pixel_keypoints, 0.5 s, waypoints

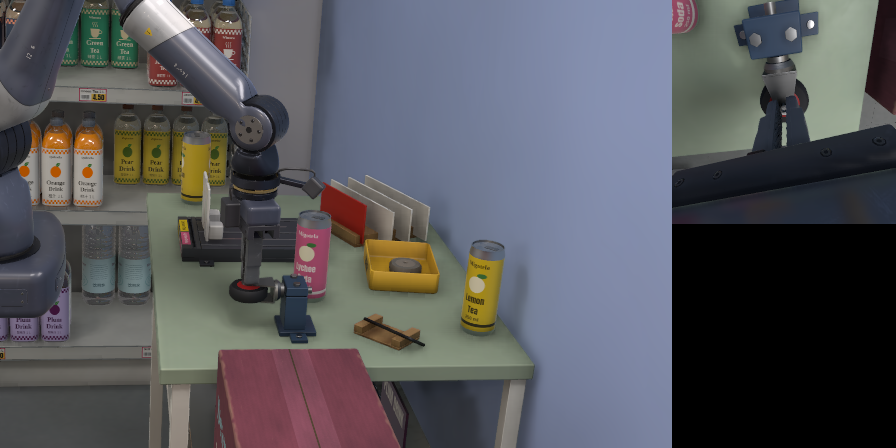R -124 71 1618, -8 94 34, 33 35 -88, 8. Base. Camera 712, 8 -94 -34

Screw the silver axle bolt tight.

R418456500415564505411581494 B500500500
